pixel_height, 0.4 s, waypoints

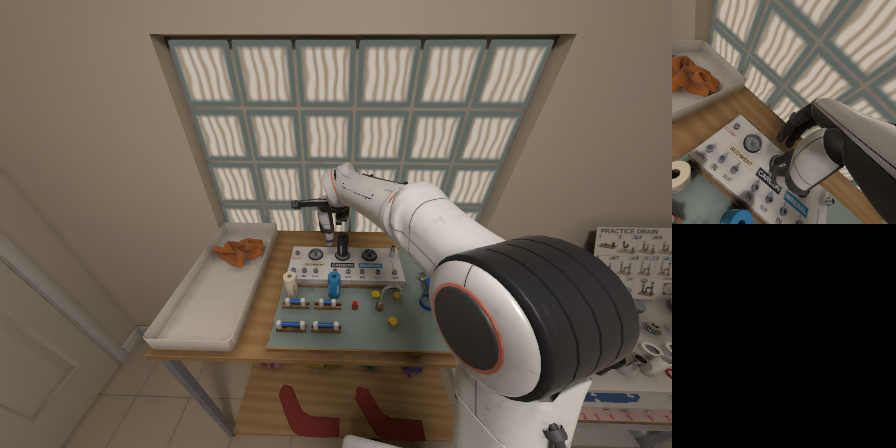R -28 498 632, -1 100 3, -15 -3 99, 48, tips 21 32 176, 34 101 178, 9 101 178, -14 58 93, -31 56 84. Base. Camera 697, 0 58 81, 100 0 0

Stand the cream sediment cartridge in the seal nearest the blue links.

R289265157497499499503t500498501i500501500m500501500r500499501l500500501 B500500500
